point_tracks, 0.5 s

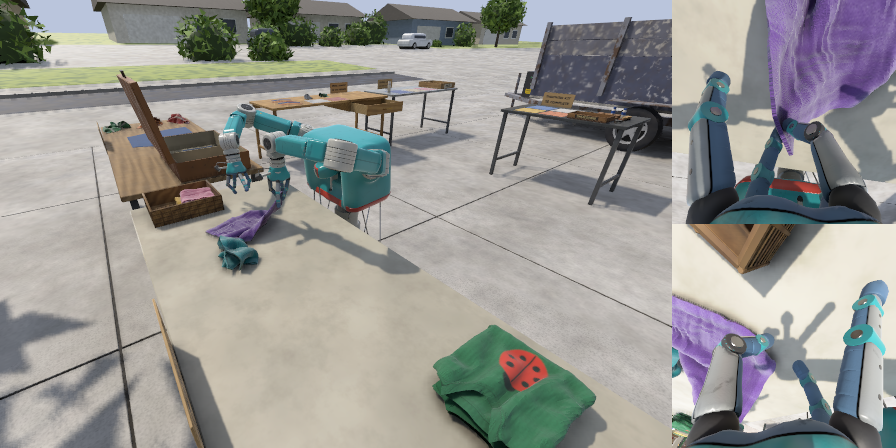R -423 -150 1410, 14 95 29, 83 -27 49, 34, tips 0 -24 123, 92 0 112, 0 23 123, -97 0 108. L -215 -106 1237, 1 87 49, -100 3 -4, 0, tips 0 7 124, 76 0 122, 0 -6 127, -75 0 122. Base. Camera 640, -1 -87 -49
0: (233.5, 162.1, 1.375)
1: (233.7, 190.6, 1.397)
2: (245.5, 187.9, 1.424)
3: (0.000, -0.024, 0.123)
4: (0.092, 0.000, 0.112)
5: (0.000, 0.023, 0.123)
6: (-0.097, 0.000, 0.108)
10: (276.8, 166.0, 1.179)
11: (277.2, 195.7, 1.237)
12: (282.3, 195.6, 1.237)
13: (0.000, 0.007, 0.124)
14: (0.076, 0.000, 0.122)
15: (0.000, -0.006, 0.127)
16: (-0.075, 0.000, 0.122)
base: (0.000, 0.000, 0.000)

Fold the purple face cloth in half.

3: (0.000, -0.023, 0.123)
4: (0.096, 0.000, 0.108)
5: (0.000, 0.024, 0.123)
10: (272.3, 141.9, 1.140)
11: (271.3, 173.9, 1.194)
12: (276.7, 173.9, 1.196)
13: (0.000, -0.012, 0.112)
15: (0.000, 0.025, 0.106)
16: (-0.076, 0.000, 0.121)
